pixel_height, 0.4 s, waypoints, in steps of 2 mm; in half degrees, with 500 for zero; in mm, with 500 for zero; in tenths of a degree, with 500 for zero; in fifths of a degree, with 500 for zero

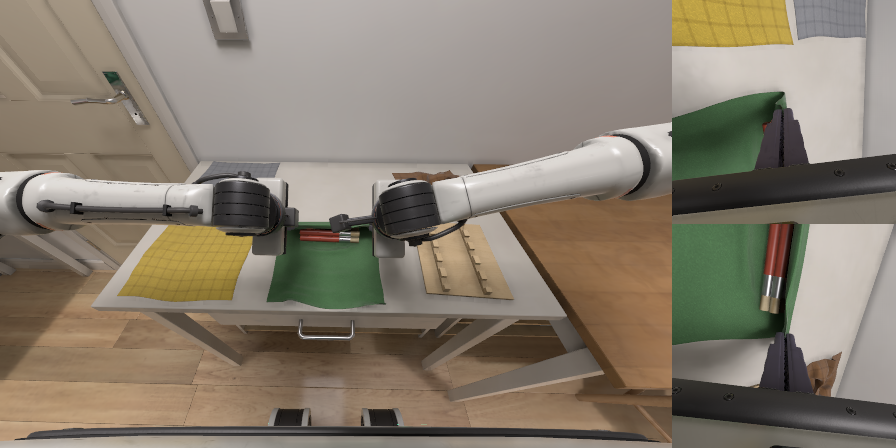R 91 395 351, 2 79 61, 1 -61 79, 2. L -111 395 356, 1 79 61, 2 -61 79, 2. Base. Head 0 48. Camera 1260, 0 74 67, 100 0 0

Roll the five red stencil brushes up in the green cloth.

R373233425512500500498 L288231425512500500498 B500500500
